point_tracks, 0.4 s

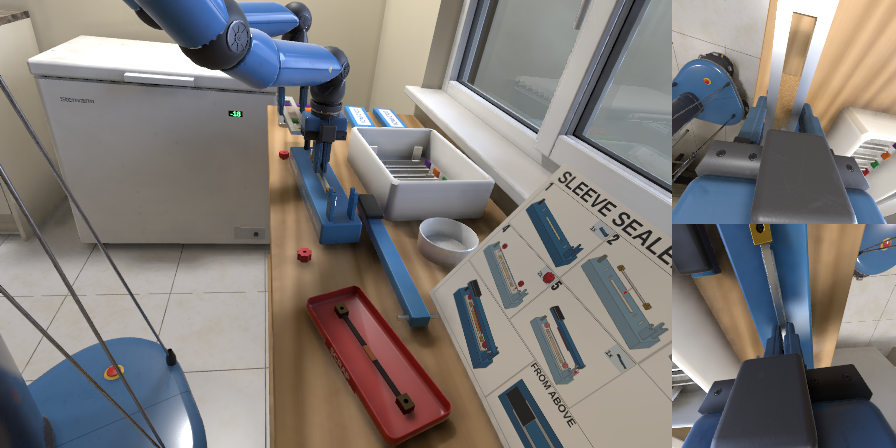R -38 -135 929, -12 83 54, -96 5 -27, 7. L -121 -311 1085, -11 83 54, 96 -5 27, 47. Base. Camera 1255, 11 -83 -54
0: (324.2, 114.8, 0.864)
1: (324.5, 165.0, 0.933)
2: (313.4, 165.1, 0.926)
10: (293.1, 62.9, 1.019)
11: (302.8, 109.4, 1.094)
12: (278.3, 108.7, 1.076)
base: (0.000, 0.000, 0.000)

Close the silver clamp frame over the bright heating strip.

0: (323.8, 119.1, 0.869)
1: (322.9, 168.8, 0.937)
2: (314.4, 168.8, 0.932)
10: (293.1, 62.6, 1.019)
11: (301.1, 109.1, 1.092)
12: (280.1, 108.5, 1.076)
